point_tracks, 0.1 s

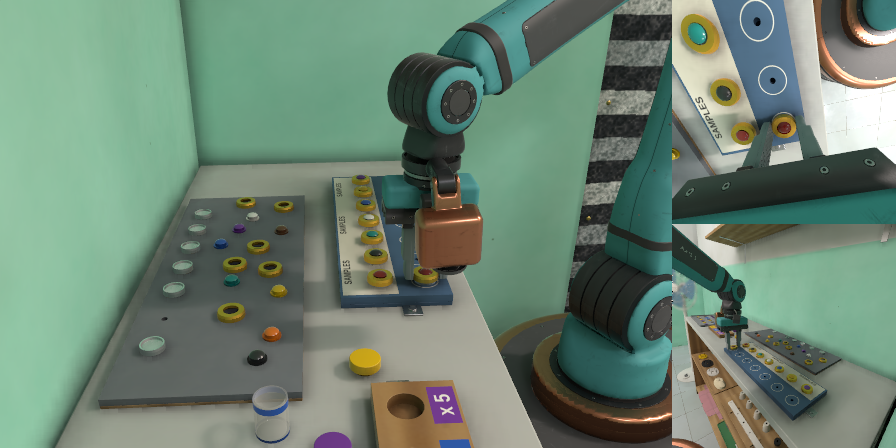R 115 56 779, 2 91 42, 100 -3 2, 32. Camera 414, -2 -91 -42
0: (429.0, 179.2, 0.729)
1: (404.2, 267.5, 0.779)
2: (444.8, 266.2, 0.780)

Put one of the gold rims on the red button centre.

0: (429.2, 181.3, 0.730)
1: (416.8, 269.1, 0.780)
2: (432.3, 268.6, 0.780)
